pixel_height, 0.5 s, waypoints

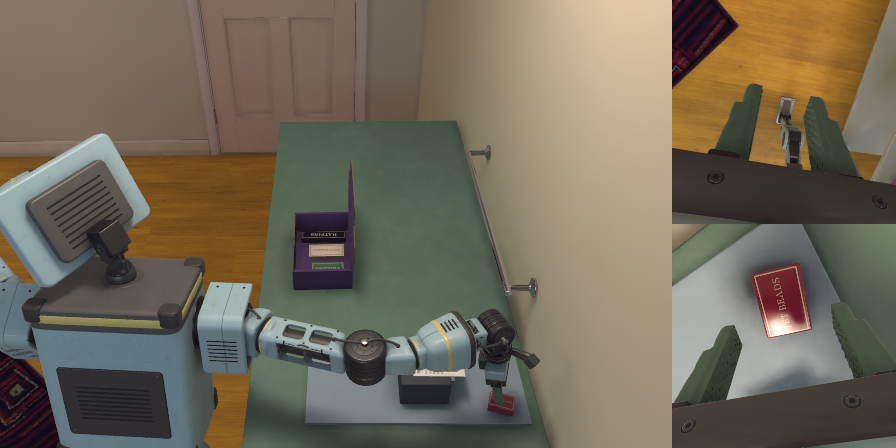R 399 1346 982, 20 98 -6, -31 0 -95, 70. L -771 1292 1541, 2 99 12, 100 -1 -3, 34. Base. Camera 1435, -1 64 77, 100 1 0

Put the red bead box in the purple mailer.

R502402029501501499500 L090228144 B500500500
